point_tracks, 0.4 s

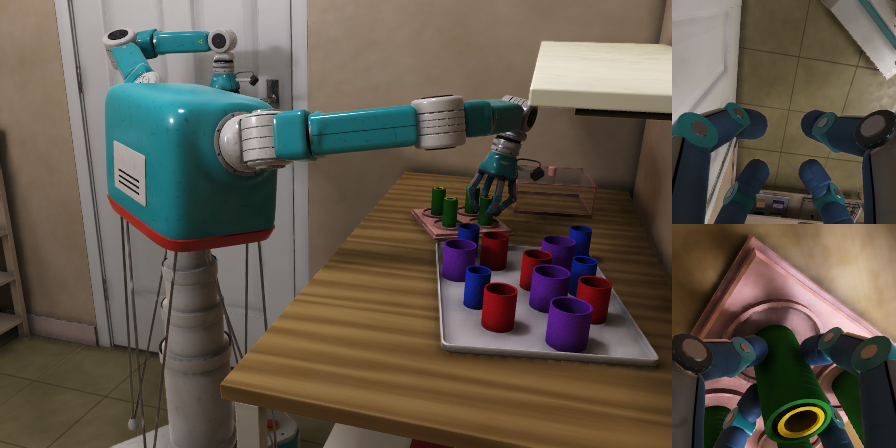R 332 -33 1384, -24 94 23, -97 -23 -9, 30, tips 0 -22 122, 21 0 122, 0 21 122, -21 0 122. L -321 -314 1834, -1 94 33, 59 27 -76, 31, tips 0 23 123, 22 0 123, 0 -22 123, -22 0 123. Base. Camera 474, 1 -94 -33
0: (502.2, 155.4, 1.357)
1: (496.3, 210.7, 1.387)
2: (474.8, 205.5, 1.382)
3: (0.000, -0.022, 0.122)
4: (0.021, 0.000, 0.122)
5: (0.000, 0.021, 0.122)
6: (-0.021, 0.000, 0.122)
10: (223.3, 73.4, 1.794)
11: (229.2, 116.7, 1.814)
12: (221.1, 114.2, 1.853)
13: (0.000, 0.023, 0.123)
14: (0.022, 0.000, 0.123)
15: (0.000, -0.022, 0.123)
16: (-0.022, 0.000, 0.123)
base: (0.000, 0.000, 0.000)

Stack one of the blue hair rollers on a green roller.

0: (503.4, 141.5, 1.346)
1: (501.4, 198.5, 1.377)
2: (471.8, 191.3, 1.370)
3: (0.000, -0.031, 0.123)
4: (0.031, 0.000, 0.123)
5: (0.000, 0.031, 0.123)
6: (-0.031, 0.000, 0.123)
10: (223.3, 73.4, 1.794)
11: (229.3, 116.7, 1.814)
12: (221.1, 114.2, 1.853)
14: (0.023, 0.000, 0.123)
15: (0.000, -0.023, 0.123)
16: (-0.023, 0.000, 0.123)
